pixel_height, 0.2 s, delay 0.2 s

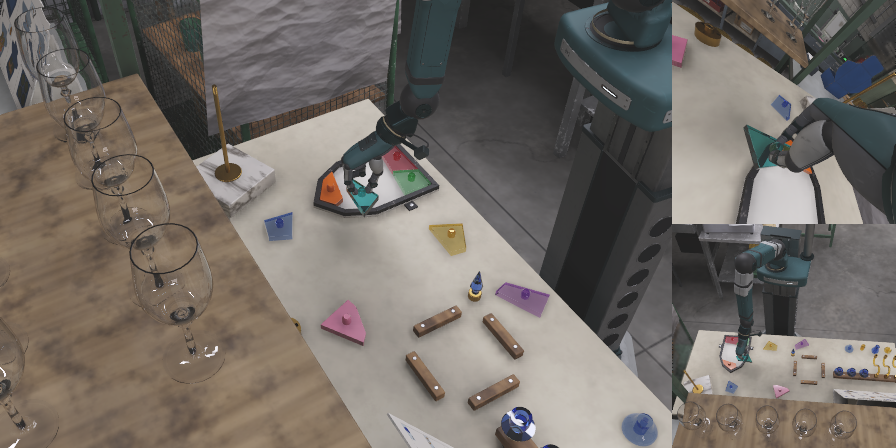R 41 1061 1102, 0 100 -2, -99 0 -12, 5, tips 15 32 124, 16 60 125, 6 44 63. Camera 1151, -1 73 69, 100 1 0

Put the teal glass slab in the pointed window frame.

R348164071504517500495t501510497i502490497m500500500
